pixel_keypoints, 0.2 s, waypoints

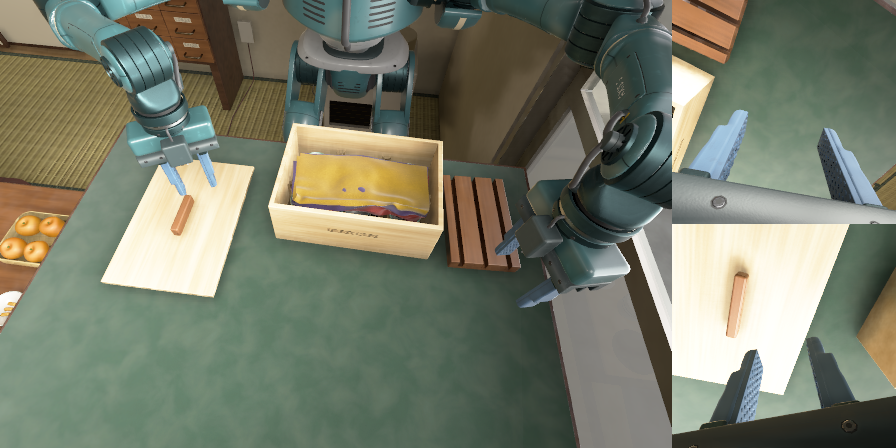R -231 -69 593, 2 60 80, 93 -31 21, 39. L 229 62 455, -12 53 84, 14 84 -52, 61. Base. Camera 1342, 2 -52 -85

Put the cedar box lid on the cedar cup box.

R324359517332448521371438514 L744495500 B500500500
